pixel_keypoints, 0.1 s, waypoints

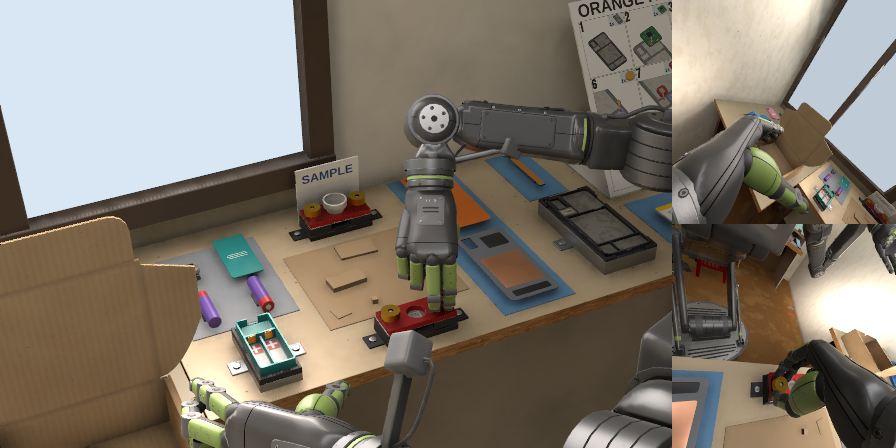R 137 91 1397, 6 83 55, -10 55 -83, 18, tips 15 29 124, 24 61 125, 6 63 124, -10 40 64, -21 39 58. L -55 140 895, -11 -18 98, 99 -1 11, 96, tips 15 12 123, 21 -106 124, 4 -106 125, -13 -107 122, -28 -104 102. Base. Camera 900, -4 -83 -56

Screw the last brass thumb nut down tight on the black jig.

R602487500607595495599609506t501510497i499495499m500497499r500500497l501500498 L442834500503748500364752500 B500500500
